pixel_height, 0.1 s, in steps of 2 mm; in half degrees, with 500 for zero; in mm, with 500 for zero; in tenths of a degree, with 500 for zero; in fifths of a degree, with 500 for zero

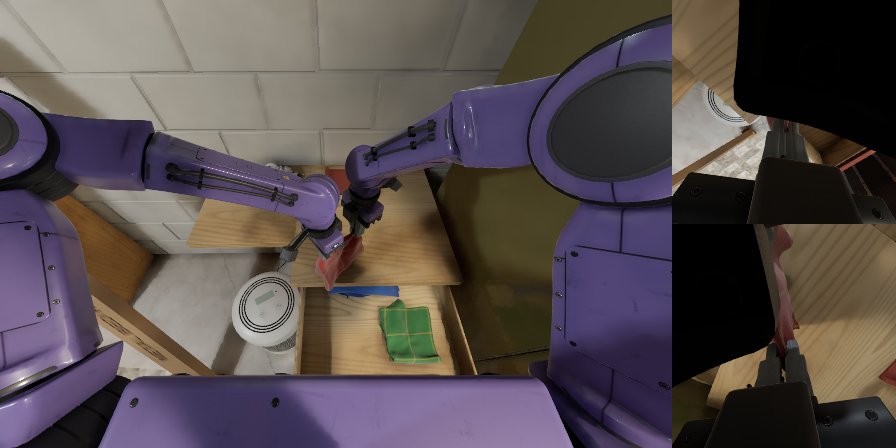R 57 502 340, -4 100 -3, -62 0 78, 9. L -27 500 269, 4 100 3, 63 0 -78, 3. Base. Head 0 54. Camera 1530, 0 81 58, 100 0 0

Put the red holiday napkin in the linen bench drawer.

R356237513500520500496 L320256514500521500503 B500500500 E500499
